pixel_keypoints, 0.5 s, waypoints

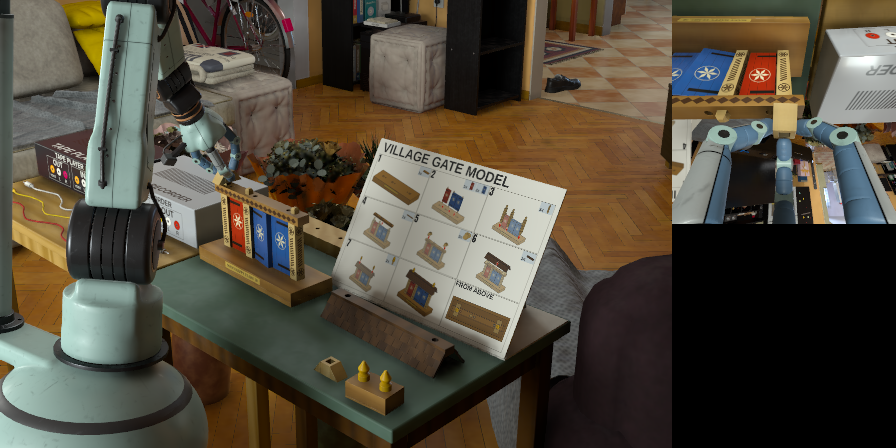R -217 -109 1888, 38 65 66, -26 -60 75, 19, tips 0 -20 146, 16 12 146, -11 7 144. Base. Camera 812, -1 -92 -38

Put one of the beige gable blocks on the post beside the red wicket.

R363350499393424497390403501t500495500i505503500m496502500 B500500500
